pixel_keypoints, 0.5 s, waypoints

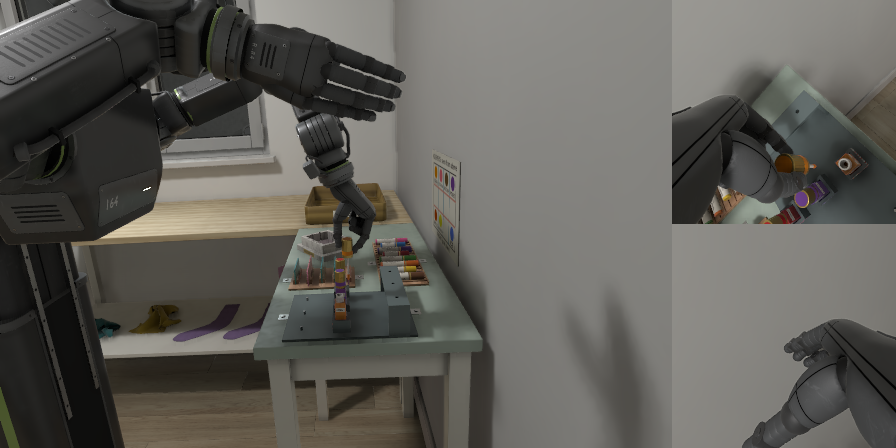R 26 -158 427, 75 -2 66, 60 45 -67, 81, tips 13 -10 103, 18 89 104, 3 90 105, -11 90 102, -24 88 86. L 23 37 758, -24 92 31, -97 -26 3, 9, tips 13 -23 105, 13 -53 106, 6 -38 54, -8 -35 49, -18 -34 44. Base. Camera 398, -6 -96 -27

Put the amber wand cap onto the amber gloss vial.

R423223501495257501557286501 L517438488496535470507537477t501491498i501510497m500500500r499501501l501501501 B500500500
